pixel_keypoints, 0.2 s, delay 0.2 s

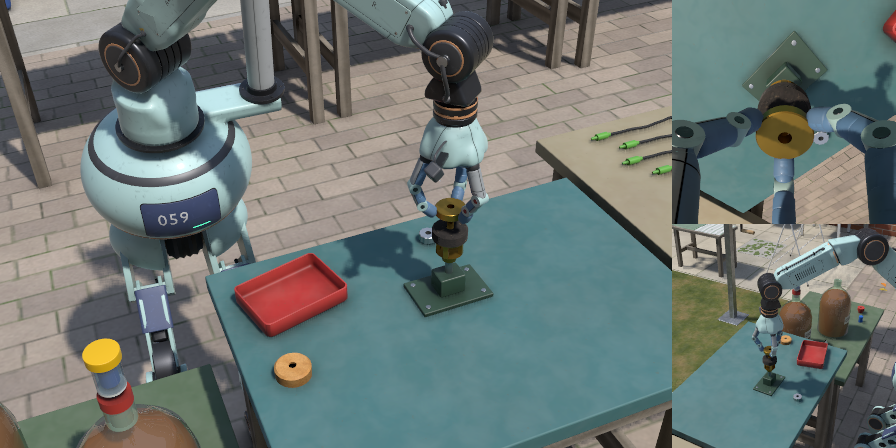R 169 -26 1197, 5 80 60, -60 -46 66, 39, tips 0 -27 146, 24 14 146, -24 14 146. Camera 871, -5 -80 -60

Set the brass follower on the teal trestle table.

R594369475602486480583466473t500511496i488493495m513491494
